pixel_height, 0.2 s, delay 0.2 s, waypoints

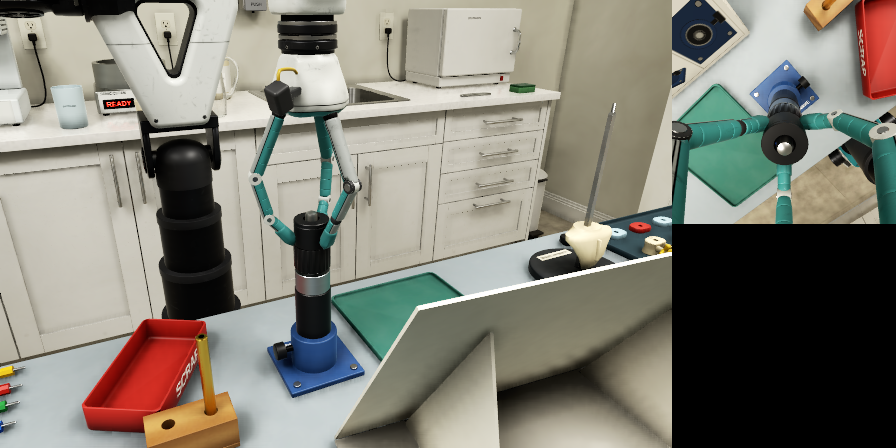R -28 242 526, 0 100 0, -69 0 73, 34, tips 0 -23 198, 21 12 199, -20 12 199. Base. Camera 432, 0 40 92, 100 0 0

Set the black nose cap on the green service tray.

R311231192500388500486t500533487i458473477m543476478 B500500500
